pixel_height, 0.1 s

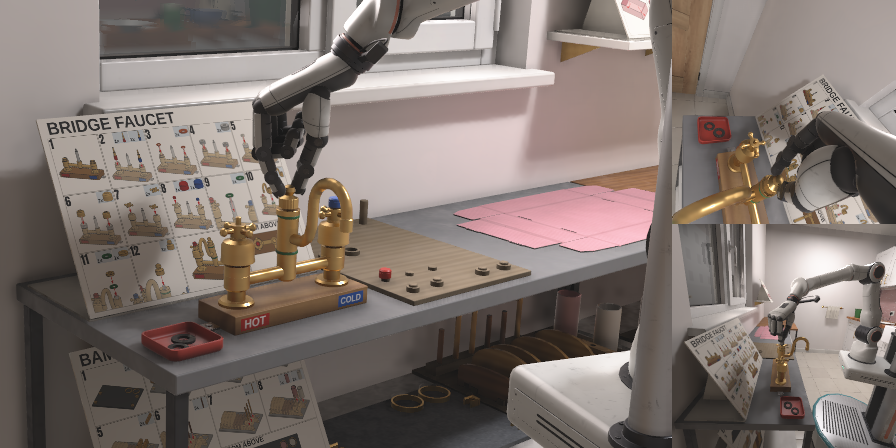R -52 364 1573, -1 100 -1, -100 -1 7, 0, tips 9 54 177, 32 79 178, 9 64 101, -14 59 90, -31 58 81. Base. Camera 559, 1 26 97, 100 -4 0

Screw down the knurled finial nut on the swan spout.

R288182194t511502498i494496497m500500500r500500500l501500500 B500500500
